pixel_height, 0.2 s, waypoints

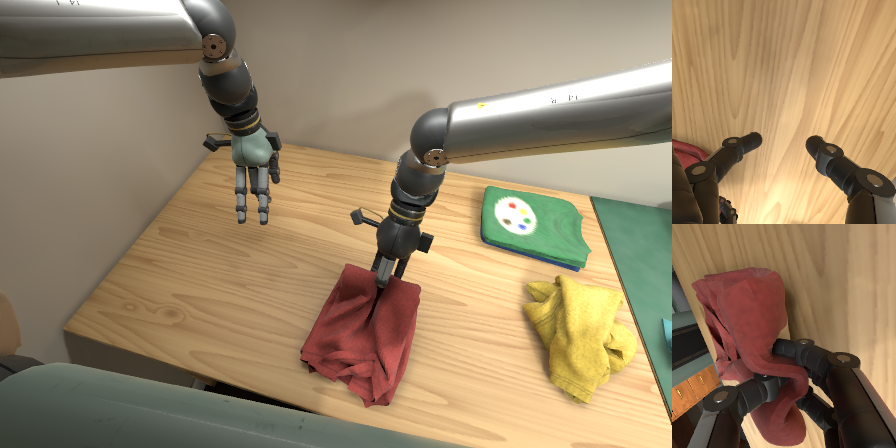R 92 523 259, -18 90 -39, 39 43 82, 0, tips 0 0 139, 23 -1 142, 0 16 148, -23 -2 141. L -142 447 450, 13 99 -3, 17 0 98, 41, tips 0 30 145, 23 -103 129, 0 -29 147, -23 -103 129. Base. Head 10 52. Camera 600, 0 79 61, 100 0 0

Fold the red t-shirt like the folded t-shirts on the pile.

R385270128509500495500t500516490i500497499m500478491r500497498 L270186153499500500501t500500500i500500500m500500500r500500500 B500500500
